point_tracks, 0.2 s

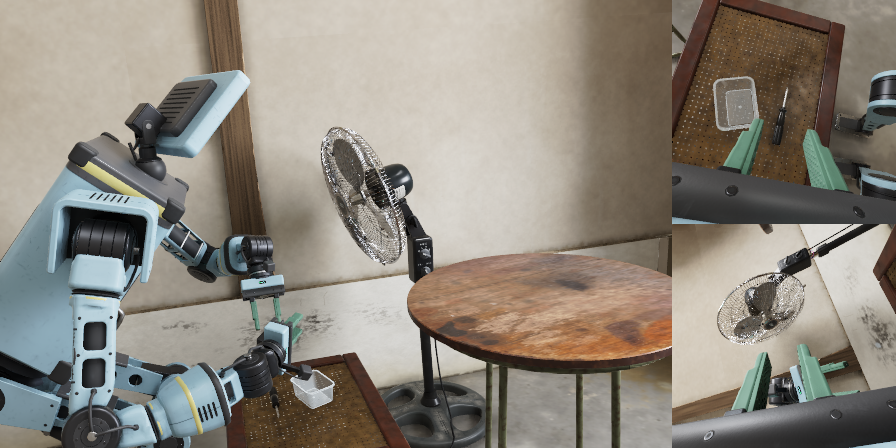R -91 234 1357, 37 -33 87, -7 92 38, 30. L -177 260 1522, 18 94 -30, -97 13 -20, 45. Camera 1176, -8 -97 -24
0: (272.0, 350.9, 1.252)
1: (296.2, 314.6, 1.347)
2: (295.3, 333.0, 1.366)
10: (260.5, 278.5, 1.559)
11: (254.7, 324.9, 1.516)
12: (279.4, 320.9, 1.529)

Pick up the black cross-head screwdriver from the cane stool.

0: (273.1, 359.8, 1.257)
1: (297.0, 323.0, 1.352)
2: (296.2, 341.2, 1.371)
10: (261.4, 286.1, 1.564)
11: (255.6, 332.5, 1.521)
12: (280.2, 328.5, 1.534)
